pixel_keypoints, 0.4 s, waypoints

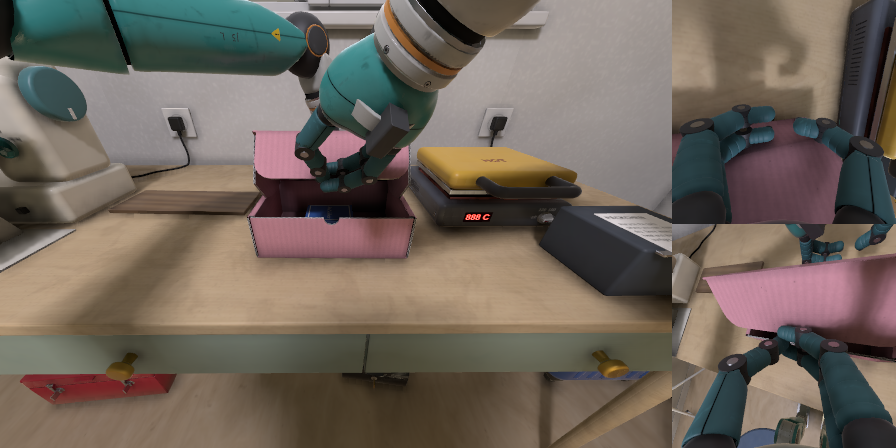R -12 -59 270, -40 33 85, 91 16 37, 0, tips 0 -2 144, 12 1 145, -12 3 145. L 44 -90 462, 38 67 64, 93 -29 -24, 18, tips 0 18 130, 12 -17 131, -12 -17 130. Base. Head 0 31. Camera 987, 0 -85 -52

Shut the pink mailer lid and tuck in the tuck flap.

R543302653483429567498436563t500504498i500497499m500498499 L498352499528431501513438498t500500500i500500500m500500501 B500500500
